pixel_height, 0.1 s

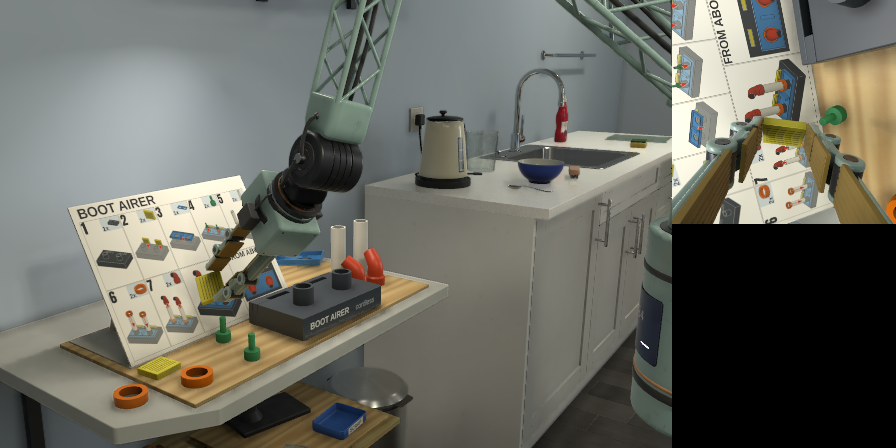R -207 386 1178, -56 68 46, 30 69 -66, 53. Base. Camera 518, 0 24 97, 100 0 0

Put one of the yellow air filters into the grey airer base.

R231269138524475484496 B500500500
